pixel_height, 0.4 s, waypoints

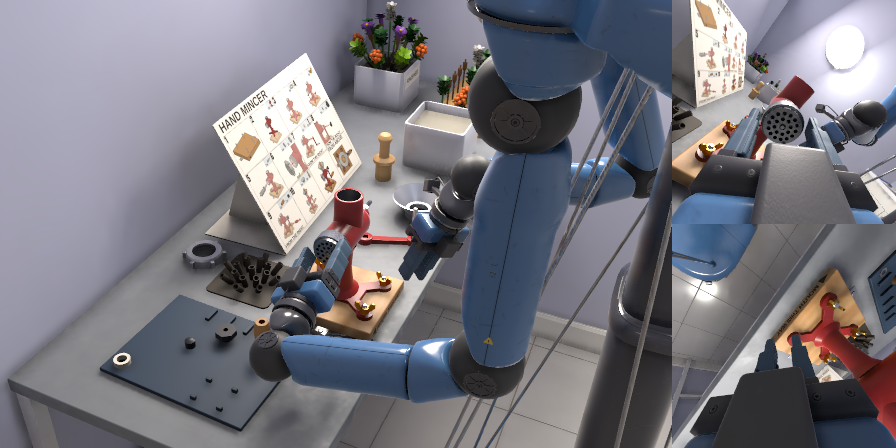R 153 822 1085, -38 92 7, -84 -31 -44, 23. L -7 740 1022, 33 -18 93, 79 -49 -37, 66. Base. Camera 901, 1 55 83, 100 -1 0

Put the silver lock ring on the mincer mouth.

R412270079 L322255160 B500500500
